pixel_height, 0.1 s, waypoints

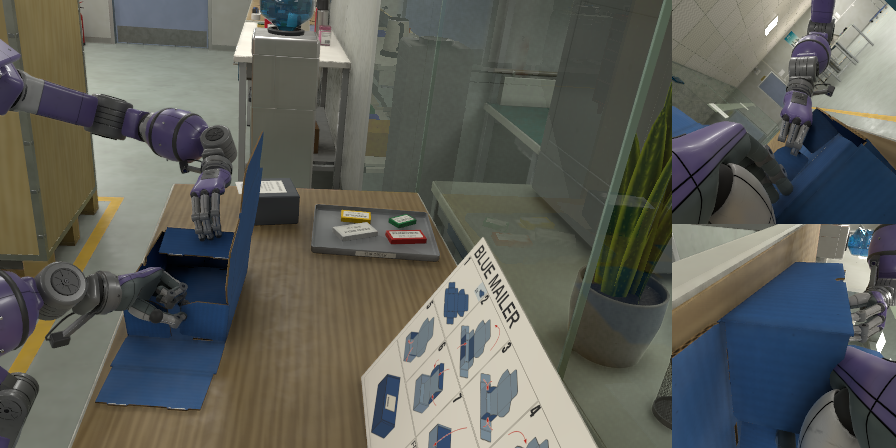R -198 588 854, 88 47 1, 1 -3 100, 0, tips 17 40 107, 19 54 109, 7 45 63, -10 43 56. L -212 554 1092, 18 86 -47, 10 46 88, 29, tips 16 -28 123, 21 -71 124, 4 -73 124, -12 -72 122. Base. Camera 636, 3 42 91, 100 -8 0

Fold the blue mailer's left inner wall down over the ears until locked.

R188319040500500496500t502515490i503486489m500499501r500499500 L207237075519495486497t499499500i500503500m500501501r500505500
